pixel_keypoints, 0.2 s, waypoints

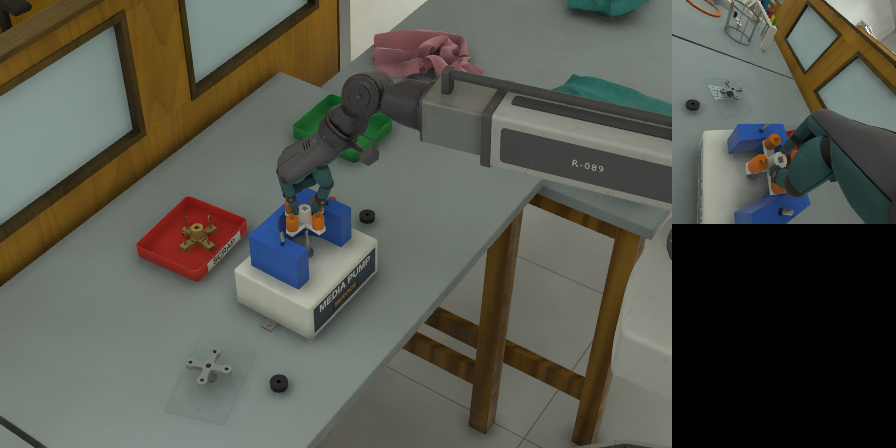R -53 -27 1742, 2 74 68, -98 13 -11, 1, tips 16 31 122, 16 62 122, 7 33 70, -8 29 64, -17 31 57. Base. Camera 1337, -2 -74 -67

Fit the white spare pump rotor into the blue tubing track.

R464389501473474501463475501t501517494i502485496m500500501r500500499l501500501
